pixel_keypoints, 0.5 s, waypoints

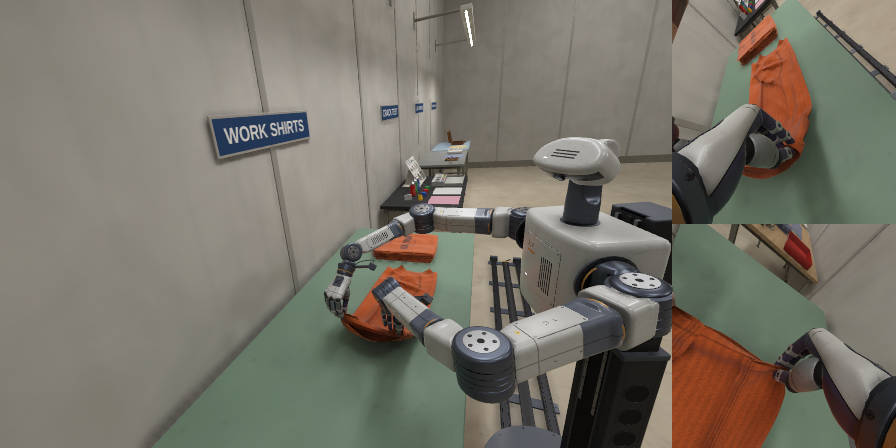R 20 322 1093, 8 96 28, -59 27 -76, 0, tips 18 39 125, 23 53 126, 7 49 126, -13 47 122, -28 49 109. L 204 337 988, 11 94 32, -23 34 -91, 0, tips 15 -37 125, 23 -52 126, 3 -51 127, -13 -47 122, -28 -49 109. Base. Camera 795, -11 -94 -33

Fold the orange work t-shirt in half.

R506565516509609511506613511t501534483i497481492m499490494r500501500l500501500 L562579520563632513564627513t505463482i496519491m502513493r500499500l500500500 B500500500
